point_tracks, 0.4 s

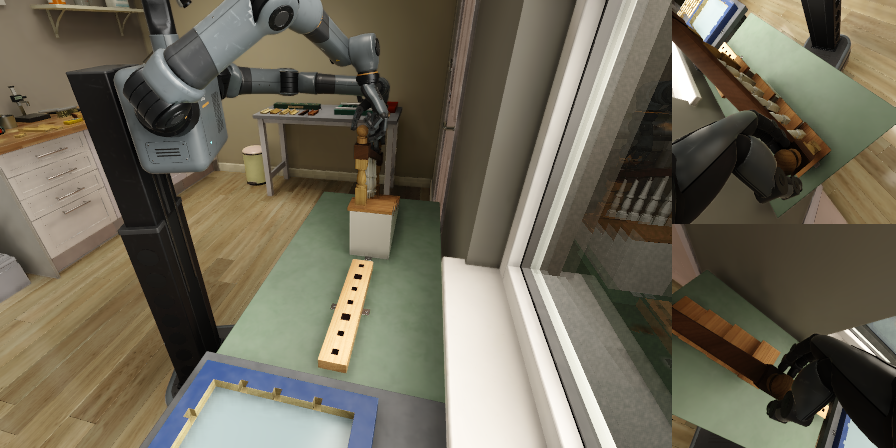R 83 -281 1015, -45 73 52, 84 54 -2, 45, tips 17 16 124, 26 77 124, 6 78 125, -13 41 60. L 172 -330 1389, 23 55 80, 25 -83 49, 47, tips 18 -15 124, 26 -78 125, 6 -77 124, -13 -42 60. Base. Camera 703, -2 -86 -50
0: (383.4, 93.8, 0.953)
1: (353.4, 124.7, 1.015)
2: (371.6, 136.1, 1.014)
3: (0.017, 0.016, 0.124)
4: (0.026, 0.077, 0.124)
5: (0.006, 0.078, 0.125)
6: (-0.013, 0.041, 0.060)
10: (372.1, 120.6, 1.292)
11: (377.8, 137.8, 1.405)
12: (374.7, 149.3, 1.372)
13: (0.018, -0.015, 0.124)
14: (0.026, -0.078, 0.125)
15: (0.006, -0.077, 0.124)
16: (-0.013, -0.042, 0.060)
base: (0.000, 0.000, 0.000)

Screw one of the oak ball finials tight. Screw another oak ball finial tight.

0: (375.7, 91.0, 0.997)
1: (354.4, 126.8, 0.995)
2: (369.3, 133.8, 1.039)
3: (0.016, 0.015, 0.124)
4: (0.027, 0.078, 0.124)
6: (-0.013, 0.040, 0.067)
10: (385.7, 120.5, 1.291)
11: (372.3, 138.4, 1.401)
12: (381.2, 148.8, 1.376)
13: (0.017, -0.016, 0.124)
14: (0.026, -0.077, 0.125)
16: (-0.013, -0.041, 0.065)
